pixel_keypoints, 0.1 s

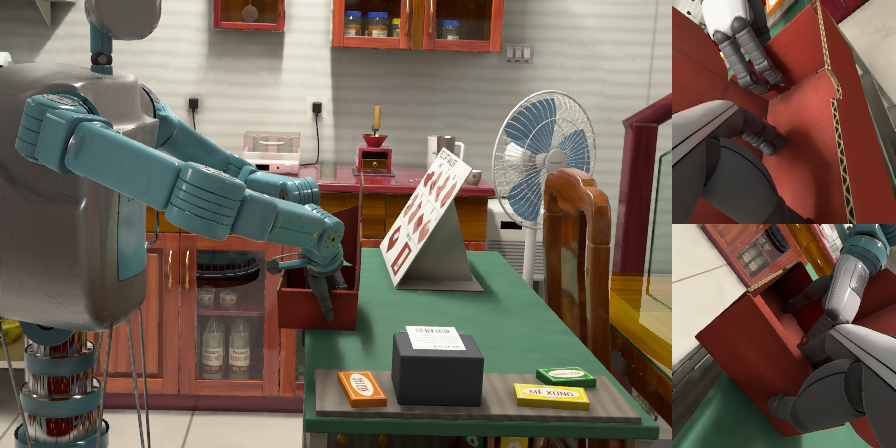R -12 163 1708, 18 94 30, -1 -30 95, 3, tips 15 47 122, 22 65 124, 4 66 124. L -24 152 1851, 7 97 23, -48 -17 86, 91, tips 15 7 124, 21 -99 125, 4 -100 125. Base. Camera 510, 4 -98 -19

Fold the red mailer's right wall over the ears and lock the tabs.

R481540511492638503492634501t504528484i499484494m500491496 L481535501474614497497632505t505490502i501499500m500500500 B500500500
